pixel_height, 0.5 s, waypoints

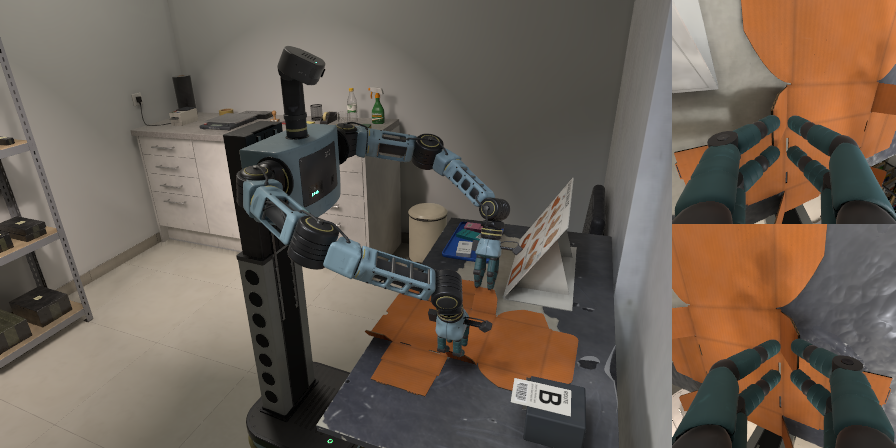R 240 778 967, 19 93 33, -44 38 -81, 10, tips 19 -11 131, 19 15 132, -19 15 132, -19 -11 132. L 385 777 1233, -18 92 -34, -44 -39 -81, 7, tips 19 11 131, 19 -12 131, -19 -12 131, -19 11 131. Base. Camera 856, -3 41 91, 100 7 0

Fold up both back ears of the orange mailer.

R458333084487500509490t500500500i500490497m500490497r500500500 L480287085514500494493t500499500i500506498m500506498r500500500 B500500500
